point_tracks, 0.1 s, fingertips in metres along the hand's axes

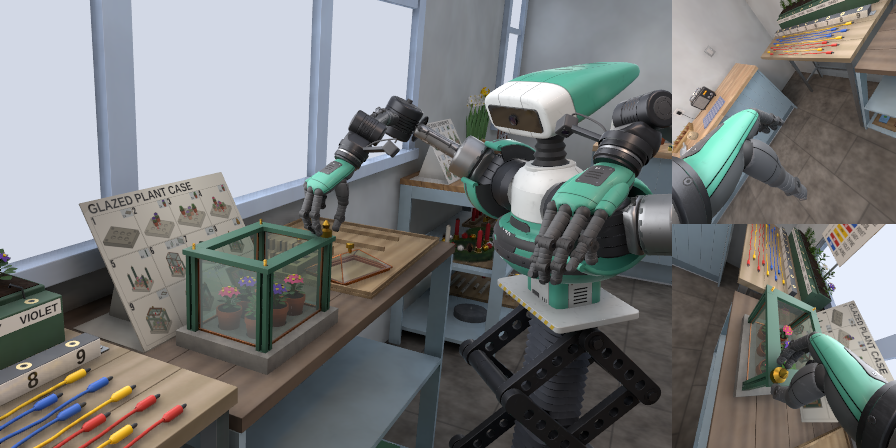R -20 6 1251, -4 96 28, -82 13 -56, 32, tips 15 24 124, 24 70 126, 6 71 125, -10 41 63, -22 39 57. L 303 52 807, -4 97 26, 81 -12 57, 96, tips 15 12 123, 21 -106 124, 4 -106 125, -13 -107 122, -28 -104 102. Base. Camera 550, 5 -96 -26
0: (327.8, 167.9, 1.218)
1: (335.7, 224.2, 1.266)
2: (314.8, 227.5, 1.237)
3 thumb: (0.015, 0.024, 0.124)
4 index: (0.024, 0.070, 0.126)
5 middle: (0.006, 0.071, 0.125)
6 ring: (-0.010, 0.041, 0.063)
7 little: (-0.022, 0.039, 0.057)
10: (578.4, 172.4, 0.776)
11: (590.4, 255.9, 0.840)
12: (537.7, 269.4, 0.774)
13 thumb: (0.015, 0.012, 0.123)
14 index: (0.021, -0.106, 0.124)
15 middle: (0.004, -0.106, 0.125)
16 ring: (-0.013, -0.107, 0.122)
17 little: (-0.028, -0.104, 0.102)
base: (0.000, 0.000, 0.000)

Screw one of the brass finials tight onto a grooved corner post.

0: (327.7, 167.9, 1.219)
1: (330.7, 223.1, 1.274)
2: (319.1, 228.7, 1.229)
6 ring: (-0.010, 0.041, 0.065)
7 little: (-0.022, 0.039, 0.059)
10: (578.5, 172.3, 0.776)
11: (590.5, 255.9, 0.840)
12: (537.7, 269.4, 0.773)
